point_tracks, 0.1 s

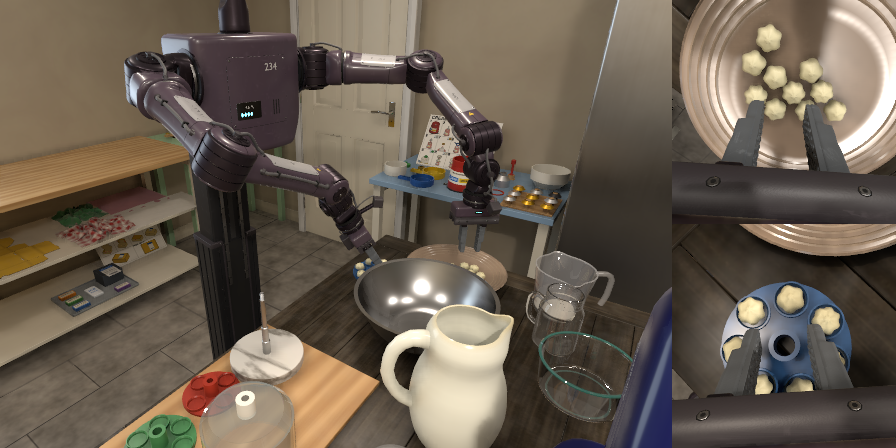R 105 93 1146, 51 71 48, 24 41 -88, 35. L 345 58 1114, 0 90 43, -100 3 -6, 30. Base. Camera 618, 0 -90 -43
0: (352.4, 225.7, 1.089)
1: (371.4, 252.9, 1.171)
2: (378.1, 263.0, 1.122)
10: (475.0, 202.6, 1.063)
11: (459.0, 245.8, 1.112)
12: (478.0, 245.2, 1.115)
base: (0.000, 0.000, 0.000)

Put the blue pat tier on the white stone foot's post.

0: (352.3, 229.6, 1.094)
1: (371.3, 256.4, 1.175)
2: (377.9, 266.5, 1.127)
10: (475.0, 202.5, 1.063)
11: (459.0, 245.8, 1.112)
12: (478.0, 245.2, 1.115)
